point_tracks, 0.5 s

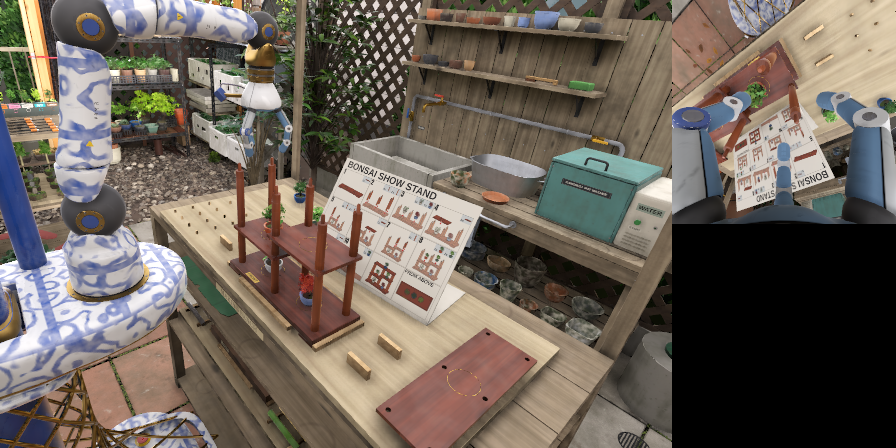R -181 -188 963, -8 89 45, 37 -39 84, 83, tips 0 -50 146, 43 25 147, -43 25 147. Base. Camera 640, 8 -89 -46
0: (260.0, 93.5, 0.910)
1: (248.3, 150.1, 0.920)
2: (270.9, 140.4, 1.007)
3: (0.000, -0.050, 0.146)
4: (0.043, 0.025, 0.147)
5: (-0.043, 0.025, 0.147)
base: (0.000, 0.000, 0.000)

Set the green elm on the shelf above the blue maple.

0: (250.4, 86.2, 0.955)
1: (238.8, 140.1, 0.966)
2: (261.7, 131.6, 1.053)
